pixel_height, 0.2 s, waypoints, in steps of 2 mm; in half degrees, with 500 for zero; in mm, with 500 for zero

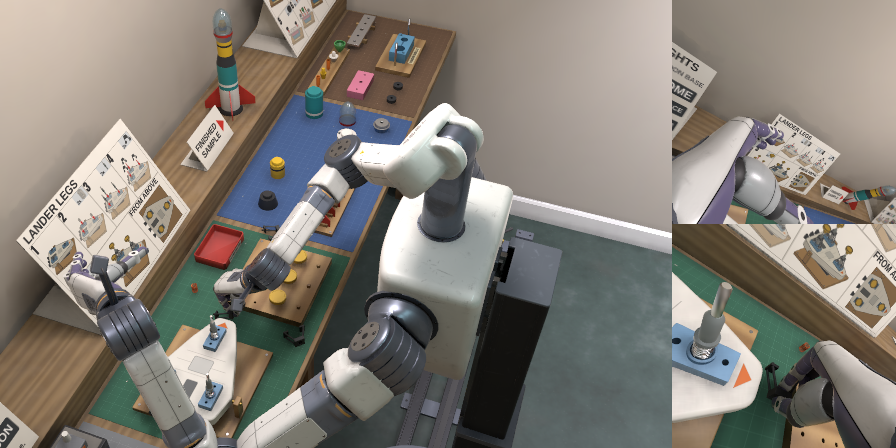R -225 1491 1140, 0 100 -1, -88 0 48, 0, tips 15 39 124, 16 53 126, 6 44 66, -9 40 58, -21 40 53. L -369 1006 882, 13 26 96, 96 -26 -6, 96, tips 15 12 123, 21 -106 124, 4 -106 125, -13 -107 122, -28 -104 102. Camera 2364, 1 72 69, 100 -1 0

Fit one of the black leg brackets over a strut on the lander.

R235300442500479500500t502512496i502489496m500500498r499501499l500501499 L109255679
